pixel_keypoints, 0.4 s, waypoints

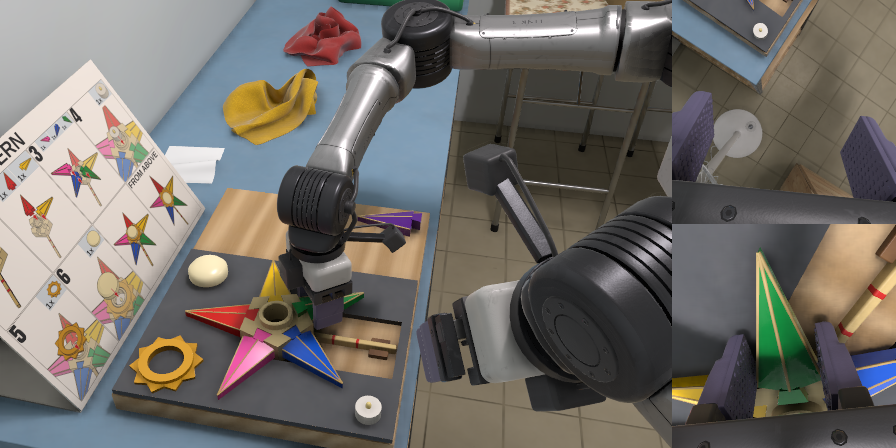R -22 107 898, 1 78 62, 42 56 -71, 44. L 118 82 474, -12 28 95, 98 -14 17, 94. Base. Camera 713, 0 -77 -63

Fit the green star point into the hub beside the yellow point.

R481521504476603500491642509 L744633500 B500500500
